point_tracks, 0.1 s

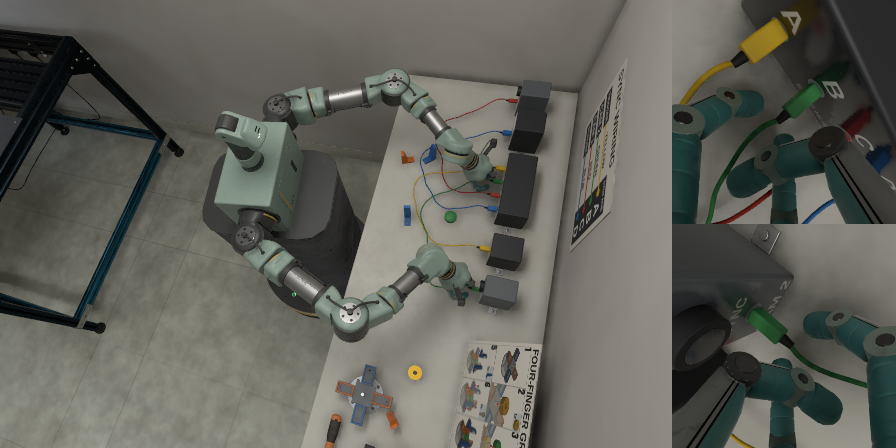R 411 194 1353, 63 41 66, -72 0 69, 36, tips 0 28 102, 22 12 146, -22 12 146. L 515 -147 1466, 66 30 69, 70 6 -71, 36, tips 0 -28 103, 21 -13 146, -21 -12 147. Base. Camera 1437, -19 -36 -91
0: (450.7, 273.2, 1.274)
1: (477.4, 287.0, 1.334)
2: (460.4, 285.3, 1.373)
3: (0.000, 0.028, 0.102)
4: (0.022, 0.012, 0.146)
5: (-0.022, 0.012, 0.146)
10: (473.7, 164.8, 1.384)
11: (498.0, 178.8, 1.446)
12: (482.0, 179.0, 1.485)
13: (0.000, -0.028, 0.103)
14: (0.021, -0.013, 0.146)
15: (-0.021, -0.012, 0.147)
base: (0.000, 0.000, 0.000)

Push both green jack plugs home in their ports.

0: (450.0, 271.9, 1.265)
1: (476.8, 285.9, 1.325)
2: (459.8, 284.2, 1.364)
4: (0.022, 0.012, 0.147)
10: (473.2, 163.2, 1.375)
11: (497.6, 177.4, 1.437)
12: (481.6, 177.6, 1.476)
13: (0.000, -0.028, 0.102)
15: (-0.022, -0.012, 0.146)
